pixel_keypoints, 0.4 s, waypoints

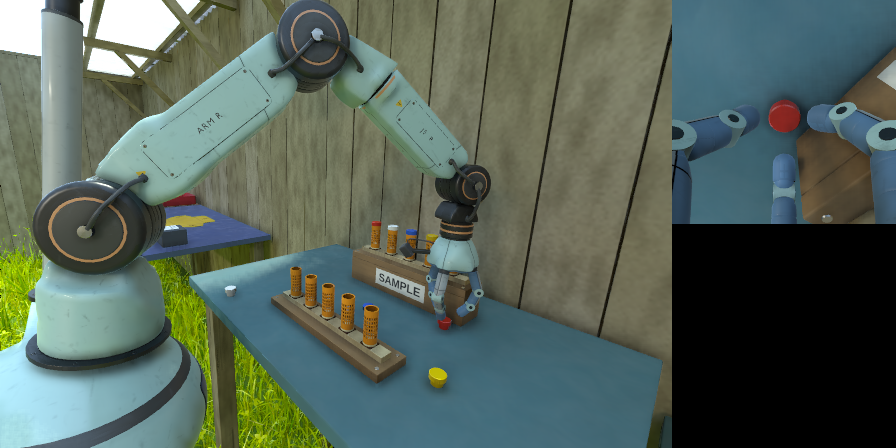R 225 170 624, -3 98 22, 64 -15 75, 40, tips 0 -28 147, 24 14 147, -24 14 147. Base. Camera 346, 2 -97 -22

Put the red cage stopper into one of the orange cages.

R615545505603635509613622500t500506500i495497500m504497500 B499500500
